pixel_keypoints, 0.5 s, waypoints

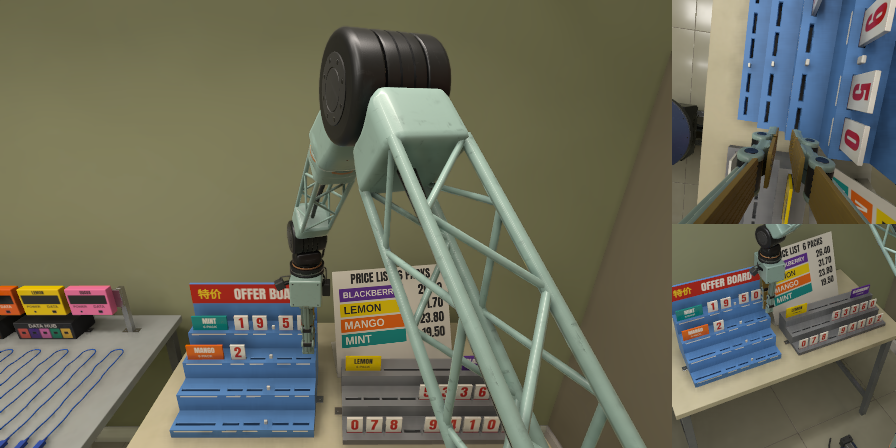R -79 345 889, -1 94 35, 0 -35 94, 18. Base. Camera 857, 0 -94 -34

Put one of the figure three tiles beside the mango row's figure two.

R514636495514697489513679499 B500500500
